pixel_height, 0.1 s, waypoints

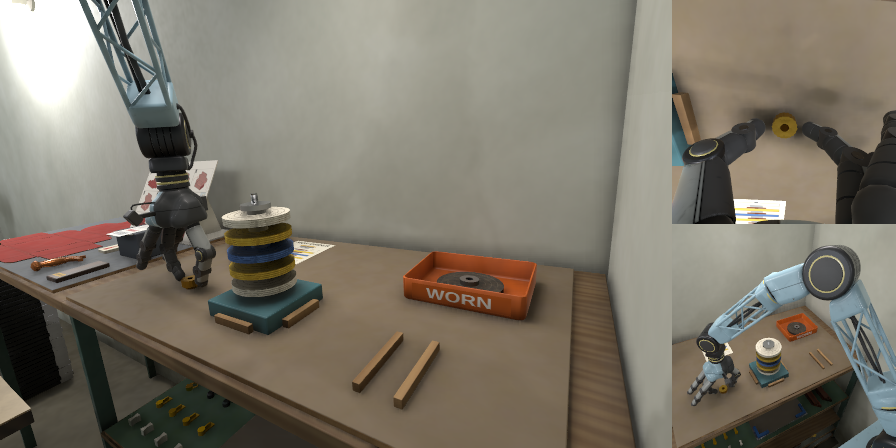R -323 237 685, 0 100 0, -84 0 55, 50, tips 0 -38 176, 30 125 157, 0 35 178, -30 125 157. Base. Camera 278, -2 22 98, 100 7 0

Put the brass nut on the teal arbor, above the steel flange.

R188274036500500500499t500499500i500500499m500500500r500501500 B500500500
